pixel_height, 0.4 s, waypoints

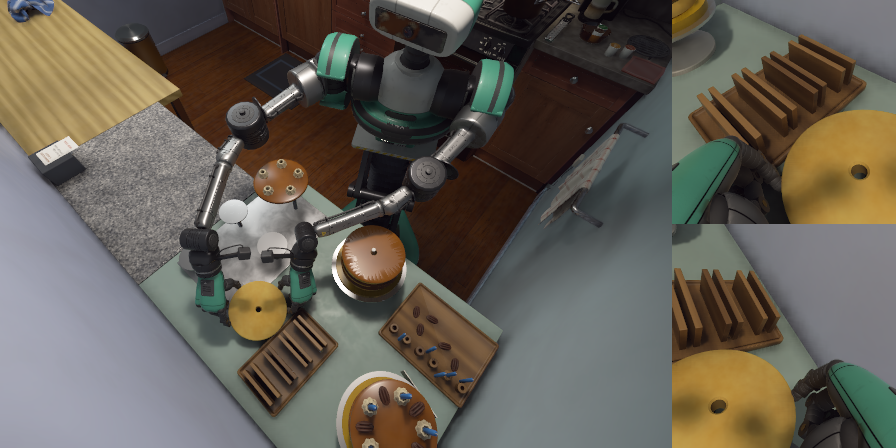R -259 820 221, 16 98 8, -9 9 -99, 56, tips 15 0 124, 12 98 124, 6 43 74, -10 40 66, -21 39 60. L -132 855 248, -50 87 1, -38 -23 90, 31, tips 14 -16 124, 13 -81 125, 6 -43 74, -10 -40 66, -21 -39 60. Base. Camera 887, 1 87 50, 100 -1 0

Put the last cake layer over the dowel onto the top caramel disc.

R234302074500499499485t500500500i506490502m500500500r500500501l501500500 L282296041499501501497t501498500i503504500m500500499r500499499l500500499 B500500500
